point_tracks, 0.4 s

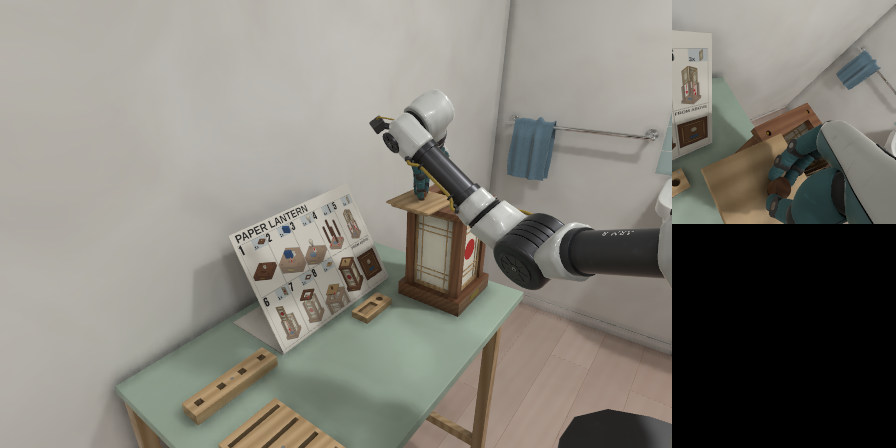R 192 -74 1017, 4 90 42, 23 -42 88, 12, tips 15 32 124, 25 58 125, 6 61 125, -10 43 56, -22 42 51. Base. Camera 714, -4 -90 -43
0: (422.3, 137.8, 0.966)
1: (419.6, 192.7, 1.002)
2: (420.5, 187.6, 1.031)
3: (0.015, 0.032, 0.124)
4: (0.025, 0.058, 0.125)
5: (0.006, 0.061, 0.125)
6: (-0.010, 0.043, 0.056)
7: (-0.022, 0.042, 0.051)
base: (0.000, 0.000, 0.000)

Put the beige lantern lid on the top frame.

0: (444.3, 126.4, 1.036)
1: (441.1, 177.2, 1.079)
2: (441.0, 174.4, 1.097)
3: (0.017, 0.053, 0.117)
4: (0.022, 0.048, 0.122)
5: (0.006, 0.051, 0.120)
6: (-0.011, 0.044, 0.056)
base: (0.000, 0.000, 0.001)
